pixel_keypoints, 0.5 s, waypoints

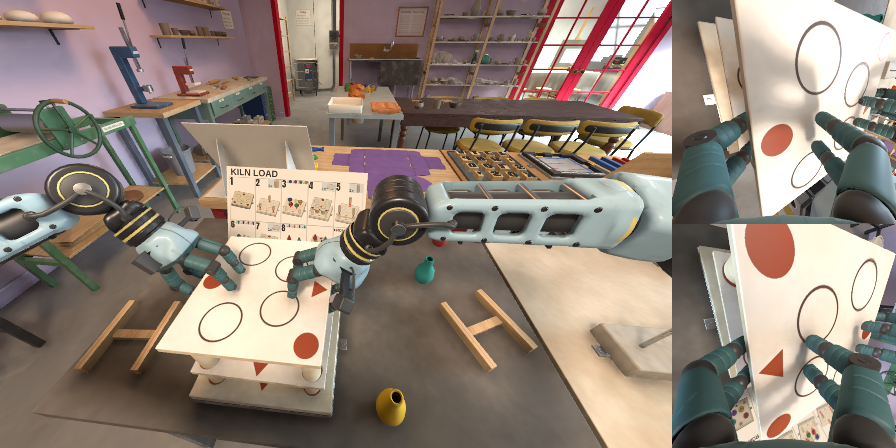R -44 118 400, -54 62 57, -84 -47 -28, 54, tips 18 -40 131, 19 30 130, -19 30 130, -19 -39 131. L -215 106 412, 54 68 49, 83 -37 -41, 59, tips 18 40 131, 19 -35 131, -19 -35 131, -19 40 131. Base. Camera 555, 0 -77 -63

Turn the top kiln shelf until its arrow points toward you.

R528536475507606484465579475t500499500i500510500m500510500r500500500 L307511482385567482356586488t500500500i500495500m500496500r500501500 B500500500
